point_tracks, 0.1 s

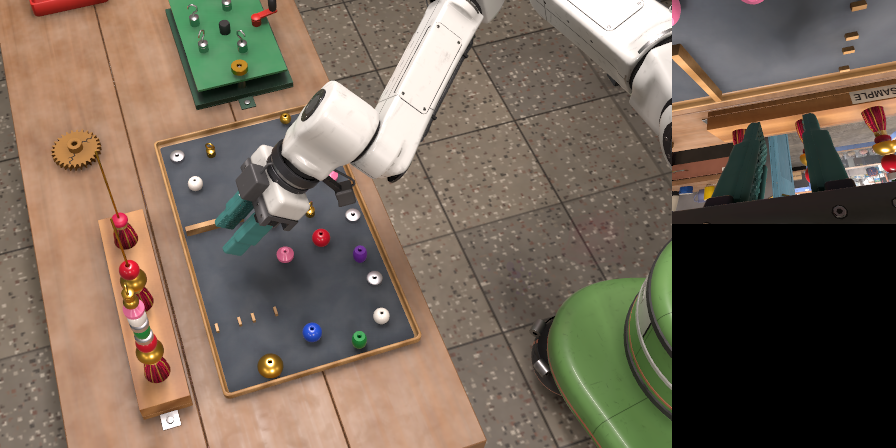R -135 12 1196, -61 59 53, 31 79 -54, 33. Base. Camera 1095, 0 -56 -83
0: (284.8, 175.1, 1.133)
1: (226.6, 216.4, 1.210)
2: (236.5, 248.5, 1.182)
base: (0.000, 0.000, 0.000)

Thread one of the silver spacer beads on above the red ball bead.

0: (321.7, 165.1, 1.159)
1: (262.6, 206.2, 1.236)
2: (273.2, 237.4, 1.208)
